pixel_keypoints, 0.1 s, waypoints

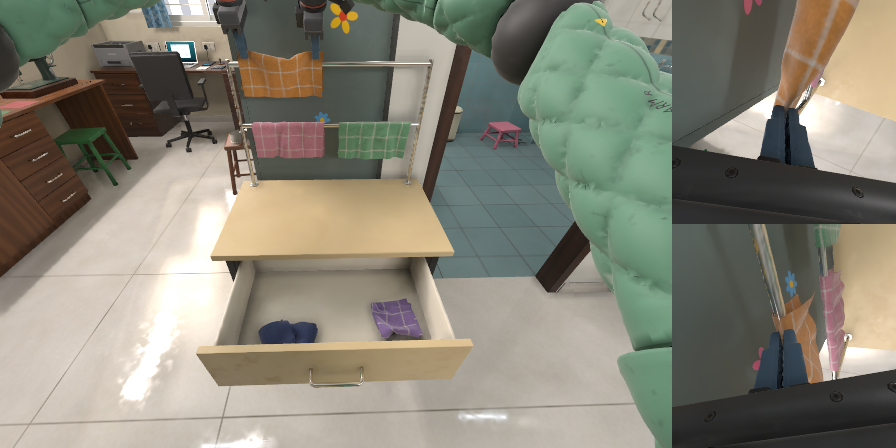R -57 -485 773, -2 37 93, 2 93 -37, 2. L -260 -485 771, -2 49 87, 2 87 -49, 2. Base. Head 0 39. Camera 1361, 0 -77 -64

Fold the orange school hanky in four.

R477175499479242498479247502 L394169500407246503408242498 B500500500
